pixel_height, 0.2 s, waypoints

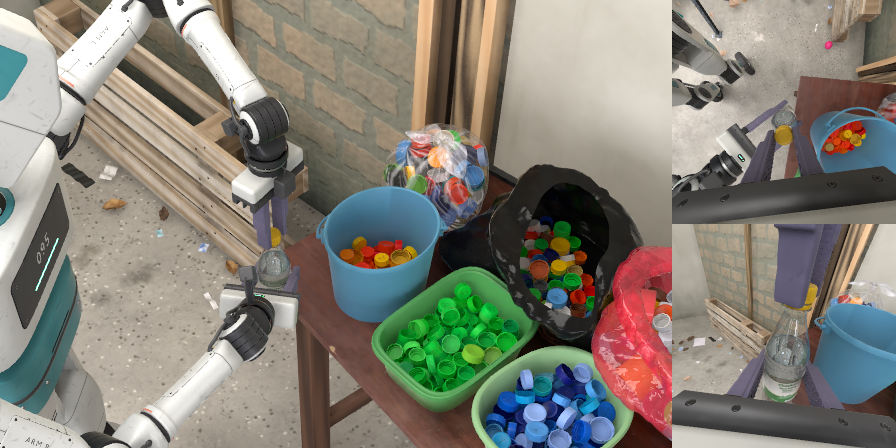R -112 1537 1301, 15 43 89, 99 0 -17, 57. L -115 1414 1281, 0 100 0, 60 0 80, 30. Camera 1654, 0 74 68, 100 0 0

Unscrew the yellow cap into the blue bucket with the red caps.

R276271118500501500497 L271233241500468500494
